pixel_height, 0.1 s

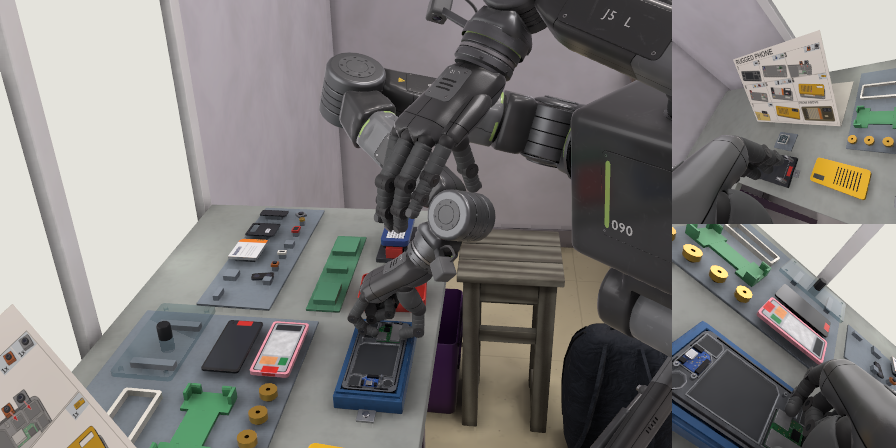R 33 633 880, 0 100 -1, -98 0 19, 18, tips 18 24 107, 17 68 108, 6 45 63, -10 43 56, -22 41 51. L 76 318 684, 0 100 0, 84 0 55, 96, tips 15 12 123, 21 -106 124, 4 -106 125, -13 -107 122, -28 -104 102. Base. Camera 660, -3 45 89, 100 7 0

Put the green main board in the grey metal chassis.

R387335030500500500485t500514494i503486494m500500500r500500500l500500500 L430196343500500500500 B500500500
